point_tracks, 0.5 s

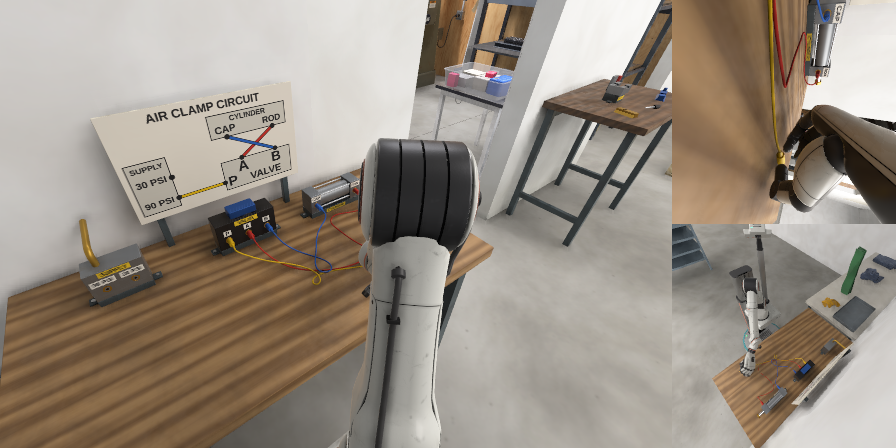R 242 82 961, 77 28 58, -33 -59 73, 12, tips 24 43 155, 25 91 156, 9 62 105, -14 57 94, -31 55 85. Base. Camera 1559, 0 -78 -63
0: (389.6, 240.7, 0.892)
1: (419.7, 254.3, 0.950)
2: (414.1, 247.2, 0.973)
3: (0.024, 0.043, 0.155)
4: (0.025, 0.091, 0.156)
5: (0.009, 0.062, 0.105)
6: (-0.014, 0.057, 0.094)
7: (-0.031, 0.055, 0.085)
base: (0.000, 0.000, 0.000)

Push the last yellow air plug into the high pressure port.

0: (389.5, 242.1, 0.895)
1: (419.0, 254.8, 0.955)
2: (414.5, 249.1, 0.974)
3: (0.025, 0.048, 0.155)
4: (0.025, 0.086, 0.156)
7: (-0.030, 0.055, 0.085)
